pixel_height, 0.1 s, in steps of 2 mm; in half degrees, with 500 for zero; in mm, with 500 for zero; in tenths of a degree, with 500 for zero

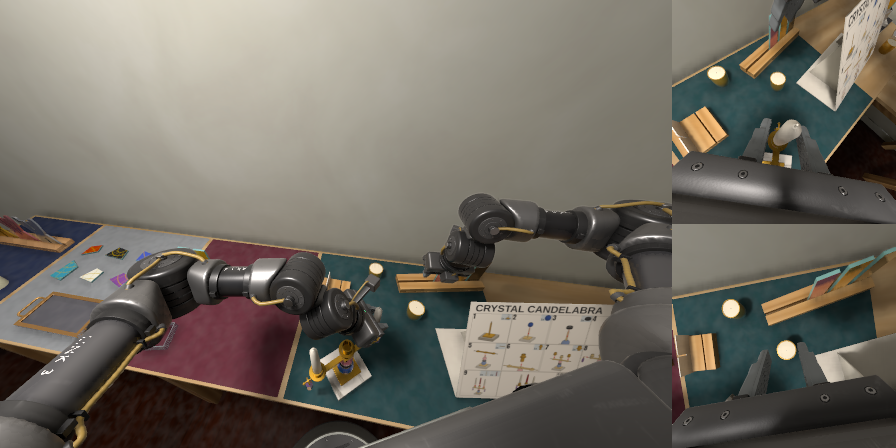R 293 564 390, 3 94 34, 100 0 -10, 38. L 102 548 248, 57 76 30, 45 2 -90, 36. Base. Camera 1618, 0 68 73, 100 0 0

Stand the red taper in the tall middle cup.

R433273527 L376318535 B500500500
